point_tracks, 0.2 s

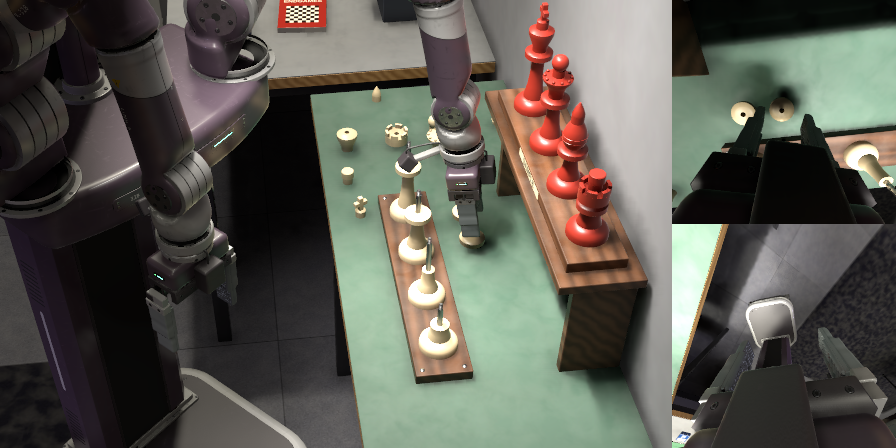R -177 118 1321, 2 75 66, -64 52 -57, 94. L 222 -11 1675, 19 76 63, -18 66 -73, 53. Base. Camera 1163, -2 -75 -66
0: (186.2, 246.4, 1.242)
1: (228.0, 290.2, 1.354)
2: (164.5, 340.9, 1.289)
10: (462.7, 157.5, 1.600)
11: (469.3, 230.9, 1.648)
12: (473.2, 201.8, 1.702)
base: (0.000, 0.000, 0.000)

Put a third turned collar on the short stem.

0: (186.3, 246.5, 1.242)
1: (228.0, 290.2, 1.354)
2: (164.6, 340.9, 1.289)
10: (462.8, 157.3, 1.601)
11: (469.6, 230.7, 1.649)
12: (473.6, 201.6, 1.702)
